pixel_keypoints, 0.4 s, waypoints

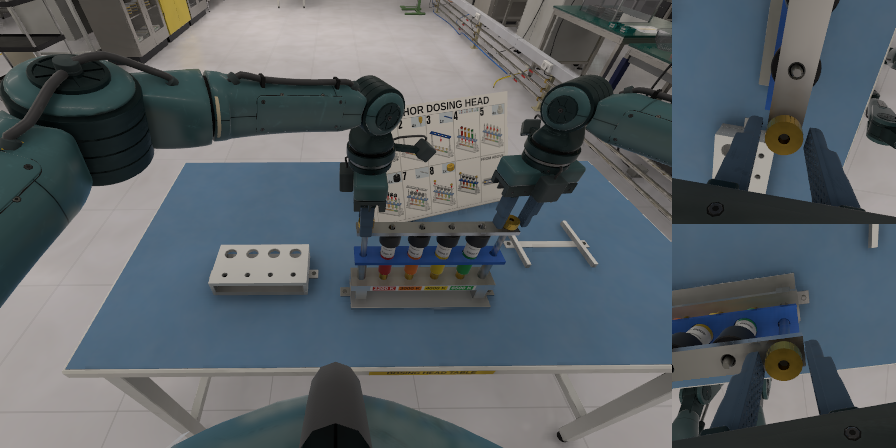R 310 -8 557, -1 71 70, 100 -6 7, 35. L 52 -5 556, 1 70 71, -3 71 -70, 35. Base. Head 0 45. Camera 611, 0 -71 -70

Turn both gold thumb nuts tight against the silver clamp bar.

R705407499669494499677489501 L533409500531500523527488478 B500500500
